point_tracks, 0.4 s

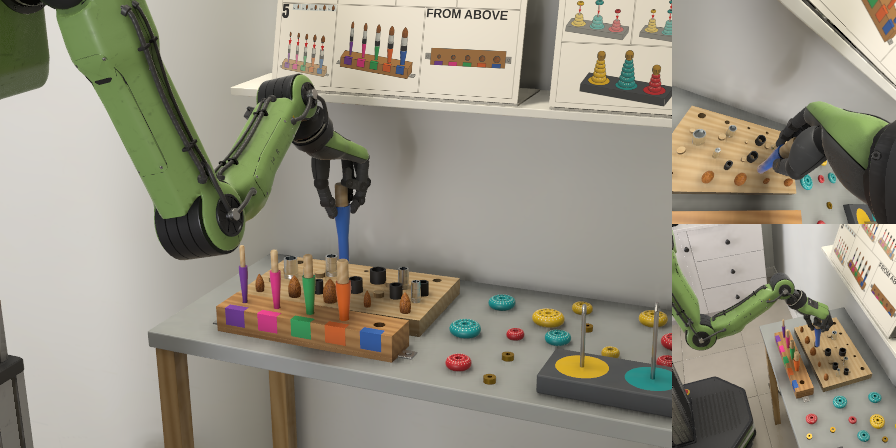R 7 -28 1736, 7 93 35, 71 -29 64, 18, tips 15 30 124, 23 62 126, 6 63 125, -10 42 56. Base. Camera 707, -3 -95 -31
0: (334.7, 130.7, 1.694)
1: (331.0, 208.6, 1.724)
2: (348.5, 201.7, 1.749)
3: (0.015, 0.030, 0.124)
4: (0.023, 0.062, 0.126)
5: (0.006, 0.063, 0.125)
6: (-0.010, 0.042, 0.056)
base: (0.000, 0.000, 0.000)

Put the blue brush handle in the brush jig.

0: (357.4, 158.1, 1.621)
1: (356.0, 237.5, 1.656)
2: (369.4, 233.7, 1.667)
3: (0.016, 0.046, 0.119)
4: (0.022, 0.054, 0.123)
5: (0.006, 0.056, 0.122)
